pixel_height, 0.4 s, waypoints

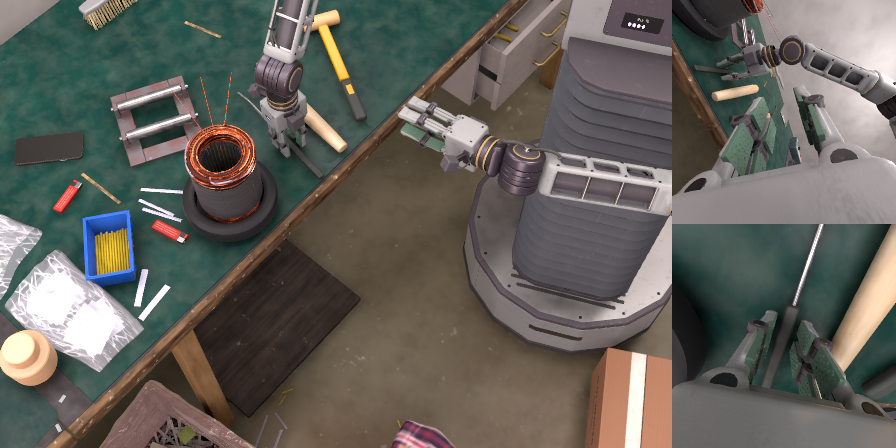R -170 1622 1110, -1 100 0, 77 0 63, 30. L 90 1402 1001, -79 13 60, -11 -99 7, 36. Camera 1641, -4 87 48, 100 4 0

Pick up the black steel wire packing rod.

R288139019500500501470 L414117239
